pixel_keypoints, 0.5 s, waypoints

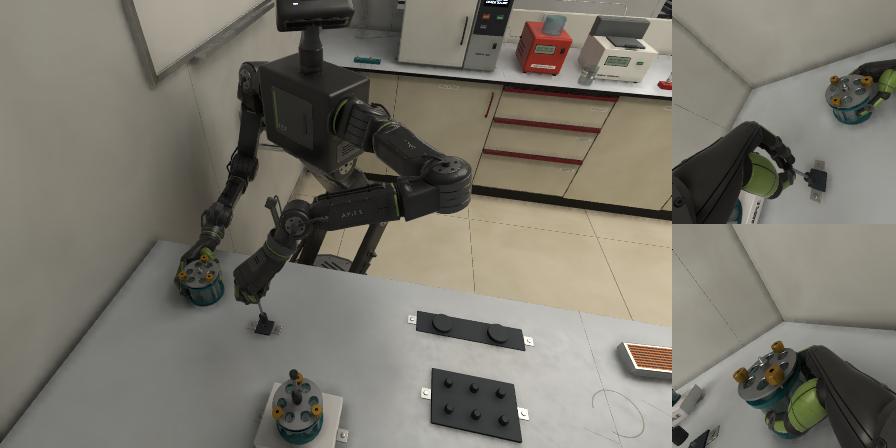R -346 158 973, 43 83 -34, -85 25 -46, 71, tips 15 10 124, 21 103 125, 4 90 126, -13 93 122, -27 93 108. L -177 157 828, -2 73 68, 88 -31 35, 6, tips 15 -35 124, 24 -55 126, 6 -57 125, -9 -40 60, -21 -39 55. Base. Camera 824, 1 -73 -69

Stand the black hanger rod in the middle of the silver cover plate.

R355530500382581497353595503t499525497i502487503m500491500r501496500l500500500 L394515481406568485400576482t501492498i499504498m500504498r499498497l500499497 B500500500
